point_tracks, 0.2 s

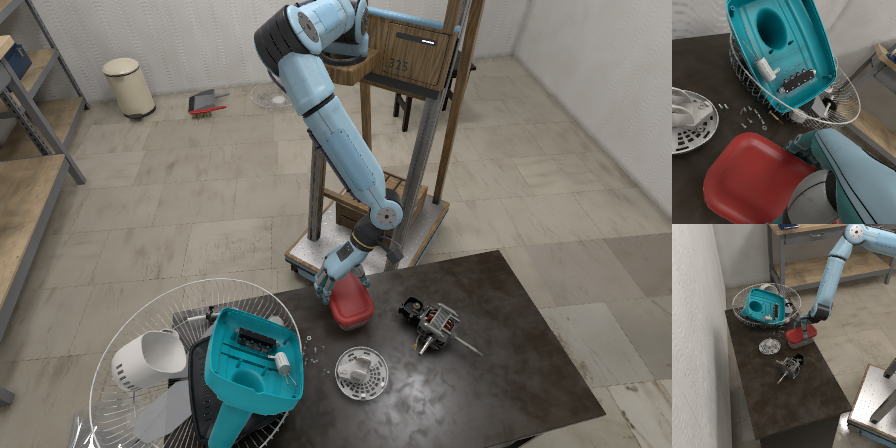R 22 162 907, 8 74 67, -93 30 -21, 94, tips 16 -9 124, 21 99 125, 4 100 125, -13 100 122, -28 98 106. Camera 854, -1 -67 -74
0: (340.8, 256.3, 0.826)
1: (365.6, 282.0, 0.919)
2: (322.2, 297.7, 0.895)
3: (0.016, -0.009, 0.124)
4: (0.021, 0.099, 0.125)
5: (0.004, 0.100, 0.125)
6: (-0.013, 0.100, 0.122)
7: (-0.028, 0.098, 0.106)

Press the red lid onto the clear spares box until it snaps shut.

0: (340.2, 255.9, 0.833)
1: (362.8, 283.6, 0.921)
2: (325.3, 297.2, 0.900)
3: (0.016, 0.031, 0.127)
4: (0.020, 0.077, 0.128)
5: (0.004, 0.088, 0.126)
6: (-0.013, 0.095, 0.122)
7: (-0.027, 0.096, 0.107)
